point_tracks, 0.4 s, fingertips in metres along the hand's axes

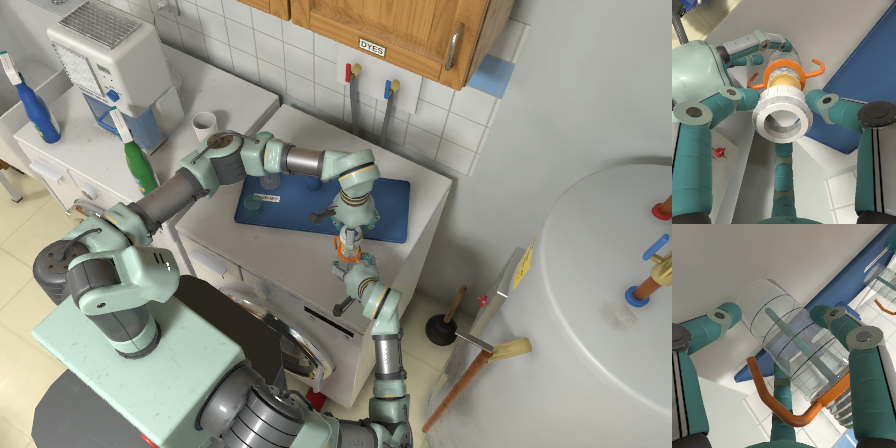R 38 111 1336, -26 -24 94, -21 -93 -30, 67, tips 0 -50 147, 33 16 152, -34 17 152. L 35 22 1227, -3 54 84, -80 -52 30, 46, tips 0 30 146, 28 -16 146, -27 -16 146. Base. Camera 1252, 2 -53 -85
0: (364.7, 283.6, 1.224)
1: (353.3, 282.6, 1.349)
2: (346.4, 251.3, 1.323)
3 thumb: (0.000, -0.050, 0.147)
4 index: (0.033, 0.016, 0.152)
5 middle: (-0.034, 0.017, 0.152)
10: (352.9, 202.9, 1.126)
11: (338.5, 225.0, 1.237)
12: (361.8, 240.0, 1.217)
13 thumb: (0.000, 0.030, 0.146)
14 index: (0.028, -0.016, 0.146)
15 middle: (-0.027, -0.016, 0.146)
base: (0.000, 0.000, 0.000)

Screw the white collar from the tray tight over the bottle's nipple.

0: (364.4, 283.9, 1.228)
1: (352.5, 281.0, 1.351)
2: (346.7, 255.0, 1.330)
4 index: (0.012, 0.009, 0.147)
5 middle: (-0.012, 0.009, 0.147)
10: (352.2, 206.0, 1.137)
11: (340.6, 229.3, 1.246)
12: (358.6, 240.9, 1.230)
13 thumb: (0.000, 0.008, 0.136)
14 index: (0.000, 0.000, 0.131)
15 middle: (0.000, 0.000, 0.131)
